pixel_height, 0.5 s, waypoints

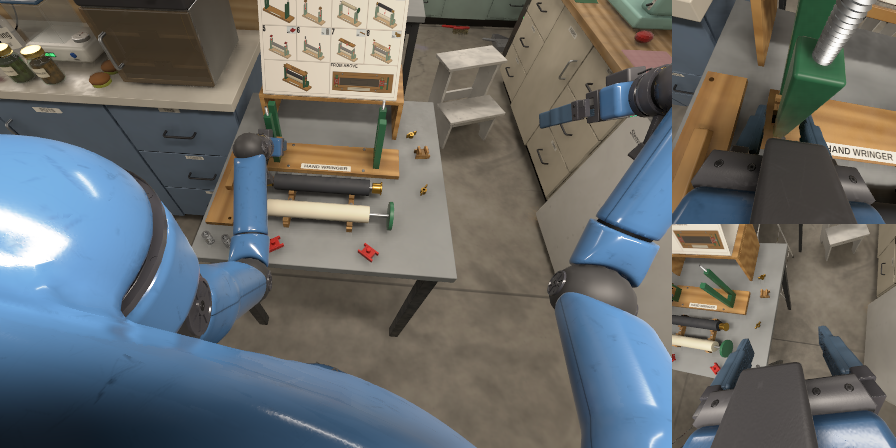R 446 371 484, -15 77 62, 98 1 21, 94. L -190 654 716, 7 64 76, 100 0 -9, 49. Base. Head 28 57. Camera 736, 0 84 54, 100 0 0

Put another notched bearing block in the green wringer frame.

R570115365 L272148123496523526500
